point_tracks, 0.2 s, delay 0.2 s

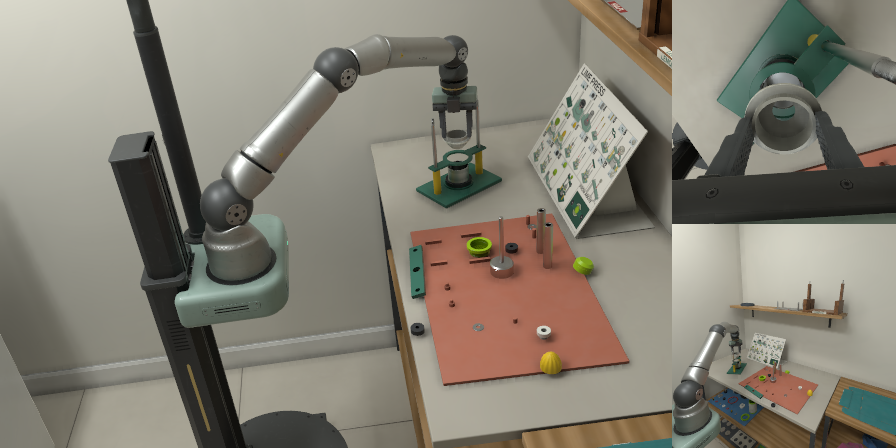R 318 -242 1997, 13 83 54, 97 1 -25, 54. Base. Camera 1086, -13 -83 -54
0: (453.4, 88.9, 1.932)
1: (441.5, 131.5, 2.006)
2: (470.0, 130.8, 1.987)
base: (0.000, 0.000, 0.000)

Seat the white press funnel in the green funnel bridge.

0: (453.1, 95.2, 1.945)
1: (443.2, 137.4, 2.017)
2: (467.8, 136.7, 2.001)
